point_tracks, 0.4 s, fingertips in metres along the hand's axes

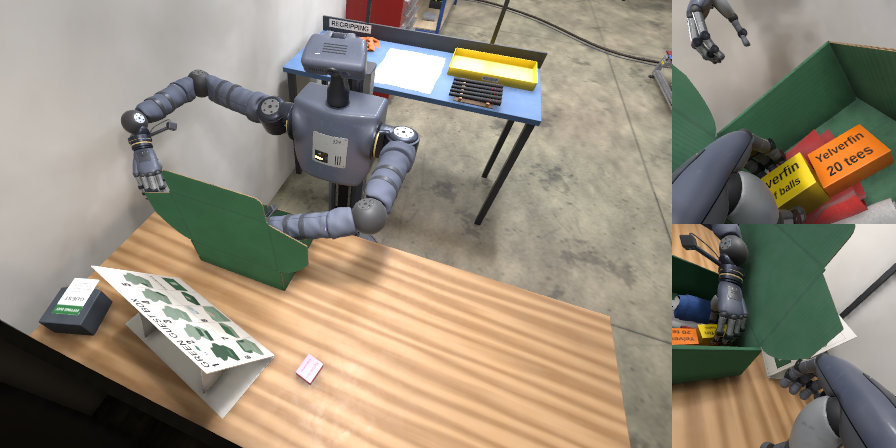R -562 -110 1083, 6 78 63, 37 57 -74, 64, tips 15 8 124, 21 86 125, 4 86 125, -13 87 122, -28 89 109. L -336 79 1121, -18 59 79, 91 40 -9, 41, tips 16 -19 124, 21 -75 126, 4 -74 125, -12 -74 122, -28 -74 109. Base. Camera 962, 2 -65 -76
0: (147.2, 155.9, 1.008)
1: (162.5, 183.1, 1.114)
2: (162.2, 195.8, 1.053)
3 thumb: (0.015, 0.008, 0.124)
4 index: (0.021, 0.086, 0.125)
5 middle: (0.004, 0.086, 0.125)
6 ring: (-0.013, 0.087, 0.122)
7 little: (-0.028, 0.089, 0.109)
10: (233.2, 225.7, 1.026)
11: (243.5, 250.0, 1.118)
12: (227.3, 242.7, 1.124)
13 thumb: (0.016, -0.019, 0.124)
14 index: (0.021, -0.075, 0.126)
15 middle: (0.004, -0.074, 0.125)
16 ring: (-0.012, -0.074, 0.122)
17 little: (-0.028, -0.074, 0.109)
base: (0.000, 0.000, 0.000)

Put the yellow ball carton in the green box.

0: (147.2, 156.2, 1.008)
1: (162.5, 183.3, 1.114)
2: (162.2, 196.0, 1.053)
4 index: (0.021, 0.087, 0.125)
5 middle: (0.004, 0.087, 0.125)
10: (233.2, 226.2, 1.027)
11: (241.6, 249.5, 1.120)
12: (229.3, 244.0, 1.124)
13 thumb: (0.015, -0.036, 0.121)
14 index: (0.021, -0.066, 0.124)
15 middle: (0.004, -0.069, 0.124)
16 ring: (-0.013, -0.072, 0.121)
17 little: (-0.027, -0.073, 0.109)
